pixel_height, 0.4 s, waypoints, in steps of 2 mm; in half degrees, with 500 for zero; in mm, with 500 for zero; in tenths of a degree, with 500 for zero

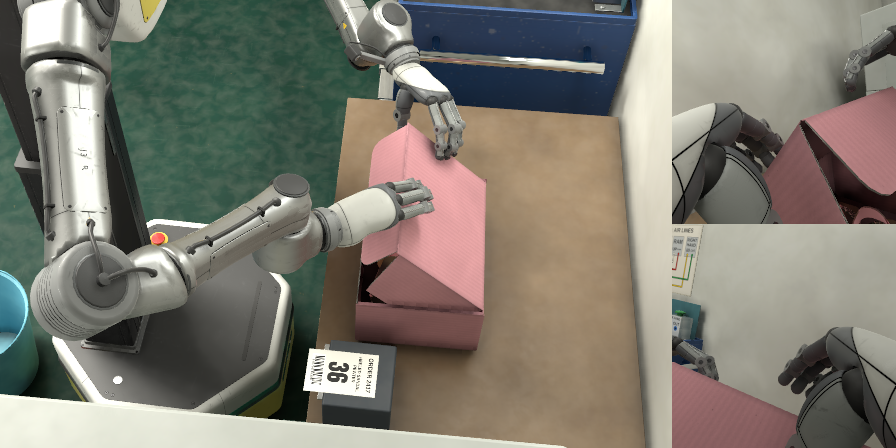R 88 1274 963, 41 74 53, 84 -53 9, 75, tips 11 5 134, 24 97 136, 6 97 135, -11 97 131. L 143 1341 1136, -2 74 -68, -69 48 54, 80, tips 11 -3 134, 25 -100 135, 6 -99 135, -11 -99 131. Base. Camera 2315, 0 81 59, 100 0 0

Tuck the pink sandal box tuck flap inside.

R392216505499500491499t500501500i500500500m500499500r500500500 L415152480499500491501t500500500i500500500m500500500r500500500 B500500500
